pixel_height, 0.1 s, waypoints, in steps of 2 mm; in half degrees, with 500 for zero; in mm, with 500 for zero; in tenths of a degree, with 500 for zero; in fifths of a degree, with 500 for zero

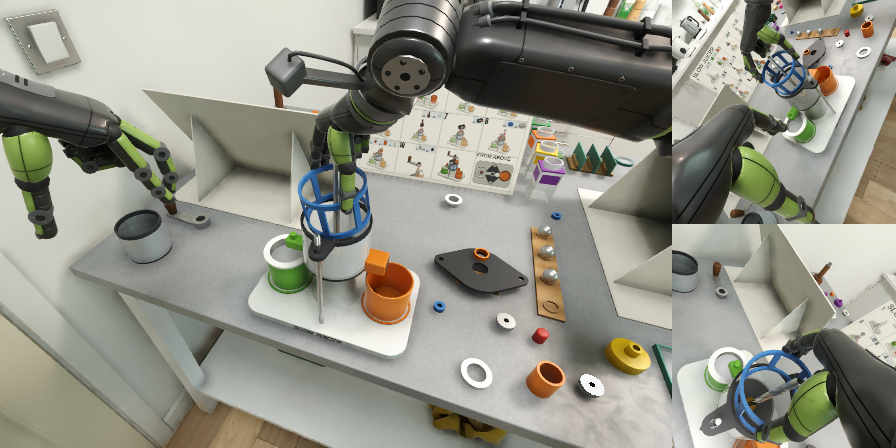R -4 260 382, -8 100 -3, -35 0 94, 91, tips 15 -4 124, 23 102 125, 6 102 125, -10 42 56, -22 41 51. L -229 209 266, 0 100 0, -82 0 -57, 95, tips 15 9 124, 23 -98 127, 7 -104 126, -10 -40 66, -21 -39 60. Base. Head 0 41. Camera 1336, 0 66 75, 100 0 0

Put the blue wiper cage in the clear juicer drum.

R327184537500500500485t501517502i500491502m500493501r501499500l501500500 L111205563500500500501t500500501i500496499m500500500r500500500l500500500 B501500501 E498499
